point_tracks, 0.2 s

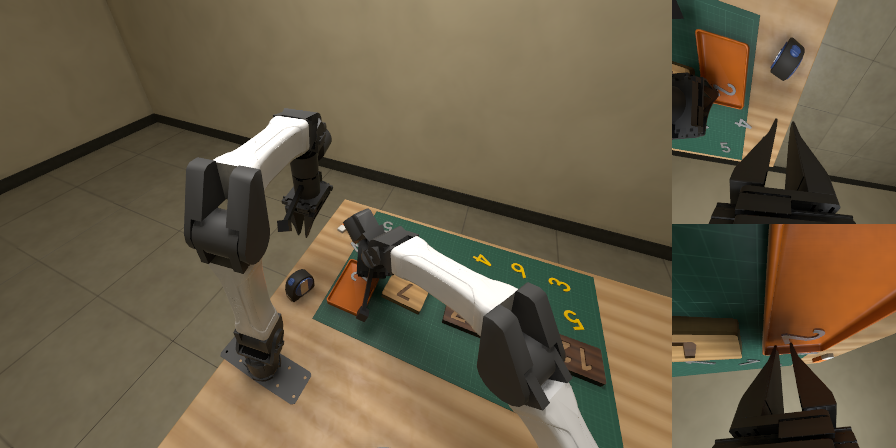R 91 131 777, 7 13 99, -99 -6 8, 16. L -78 18 694, 2 68 73, -93 -26 27, 18. Camera 649, 0 -73 -68
0: (372.0, 274.9, 0.658)
1: (376.5, 273.5, 0.775)
2: (362.8, 272.5, 0.778)
10: (295.8, 192.0, 0.606)
11: (294.7, 228.7, 0.699)
12: (309.2, 233.0, 0.689)

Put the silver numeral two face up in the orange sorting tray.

0: (377.7, 267.9, 0.622)
1: (380.1, 266.0, 0.740)
2: (365.8, 264.6, 0.742)
10: (296.7, 192.1, 0.606)
11: (295.6, 228.7, 0.699)
12: (310.2, 232.7, 0.690)
